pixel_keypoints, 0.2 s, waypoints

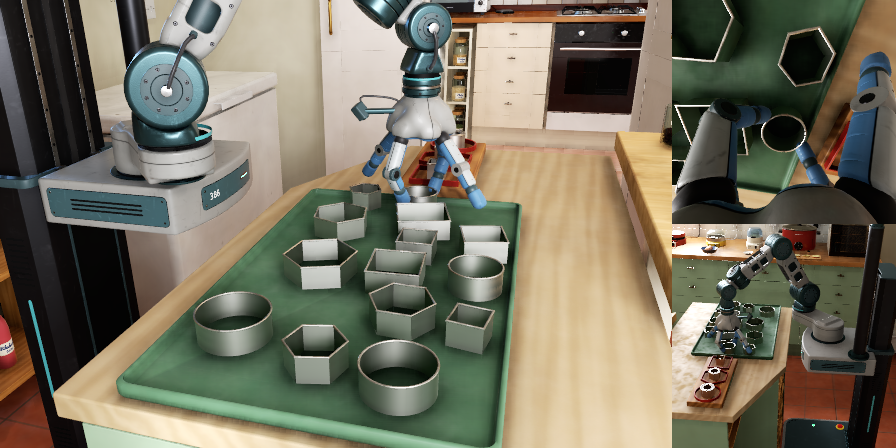R 138 -56 1026, 3 93 38, 74 -27 61, 55, tips 0 -36 156, 118 0 143, 0 37 157, -118 0 143. Base. Camera 383, -3 -93 -38

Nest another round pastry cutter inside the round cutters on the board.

R584322493570437497594425489t500508499i493500505m500488497r507500505 B500500500
